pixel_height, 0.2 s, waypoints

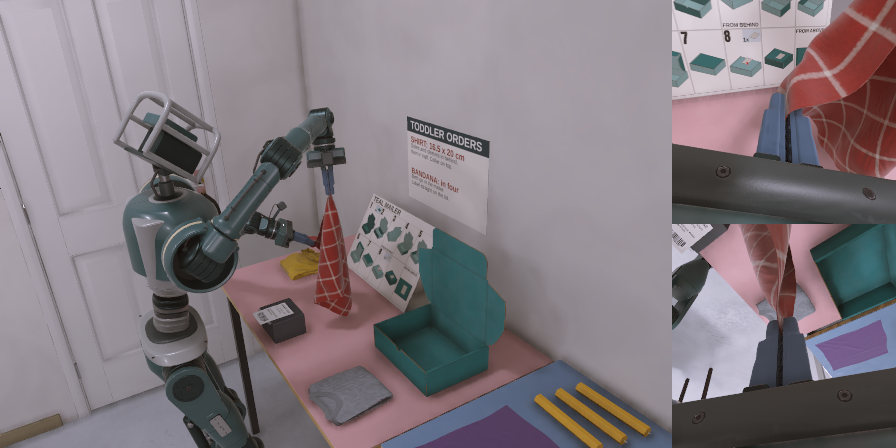R -64 583 1550, 5 96 -27, 99 0 17, 2. L -146 810 1689, 89 44 10, 9 5 -100, 2. Base. Camera 1055, -3 41 91, 100 8 0

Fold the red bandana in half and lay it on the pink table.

R329191468501498501498 L309237254498510507498 B500500500
